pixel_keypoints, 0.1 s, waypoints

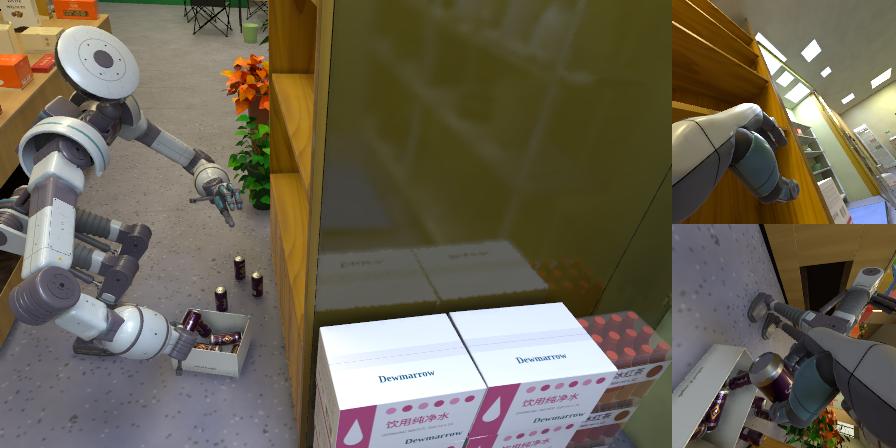R -556 395 1682, 22 10 97, -95 -20 23, 50, tips 21 18 153, 30 88 154, 6 88 155. L -351 -33 1555, 42 75 -51, -29 65 70, 63, tips 21 -16 153, 30 -100 155, 6 -99 155. Base. Camera 1657, 7 -82 -56

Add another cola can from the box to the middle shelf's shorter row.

R331668491355660495341656490t498530494i500488497m500483494 L385461506390513510393489503t500500500i500500500m500499500 B500500500
